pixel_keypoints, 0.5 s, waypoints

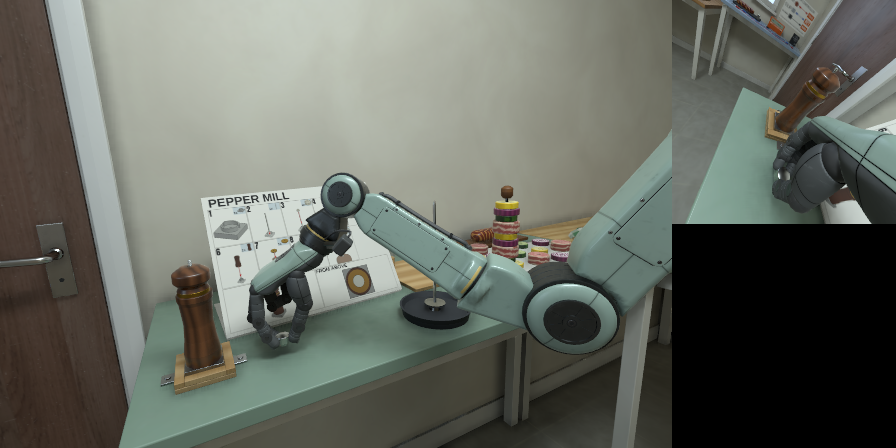R -90 191 563, 7 98 19, -100 7 1, 13, tips 18 40 148, 32 71 149, 8 73 150, -13 52 67. Base. Camera 325, -6 -98 -19

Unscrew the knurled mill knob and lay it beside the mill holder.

R441578506454674506443676506t504532487i496481492m500484493r500500500
